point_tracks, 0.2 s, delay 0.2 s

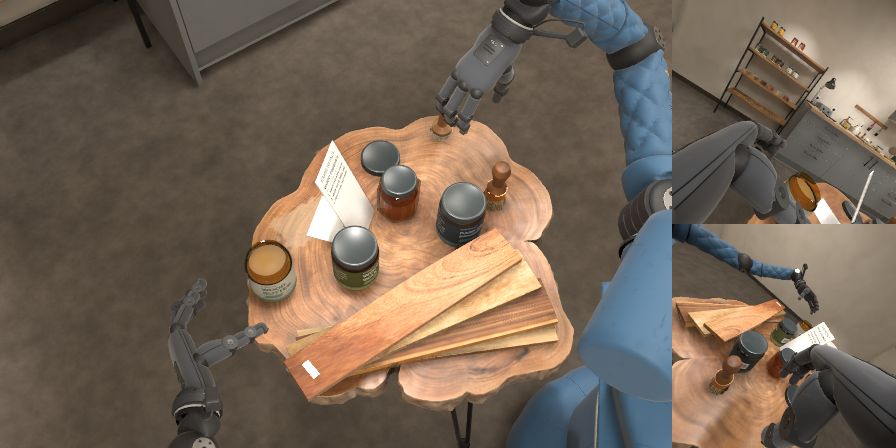R 235 -188 1140, 5 48 88, -79 56 -26, 68, tips 17 5 123, 27 89 125, 6 89 125, -16 89 121. L -156 125 1002, 54 -56 63, 83 47 -30, 95, tips 17 9 123, 29 -102 125, 6 -103 125, -18 -102 121. Camera 1076, -5 -48 -88
0: (488.0, 58.5, 1.035)
1: (497.2, 94.9, 1.152)
2: (458.1, 122.6, 1.129)
3: (0.017, 0.005, 0.123)
4: (0.027, 0.089, 0.125)
5: (0.006, 0.089, 0.125)
6: (-0.016, 0.089, 0.121)
10: (169.1, 366.8, 0.926)
11: (258.5, 330.3, 0.984)
12: (196.2, 289.8, 1.019)
13: (0.017, 0.009, 0.123)
14: (0.029, -0.102, 0.125)
15: (0.006, -0.103, 0.125)
16: (-0.018, -0.102, 0.121)

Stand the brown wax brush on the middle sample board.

0: (506.1, 87.2, 1.015)
1: (509.7, 124.0, 1.129)
2: (478.0, 147.1, 1.111)
3: (0.017, 0.020, 0.123)
4: (0.027, 0.079, 0.124)
5: (0.006, 0.080, 0.125)
6: (-0.015, 0.078, 0.121)
10: (169.1, 366.8, 0.926)
11: (258.6, 330.4, 0.984)
12: (196.0, 289.7, 1.019)
13: (0.016, 0.009, 0.123)
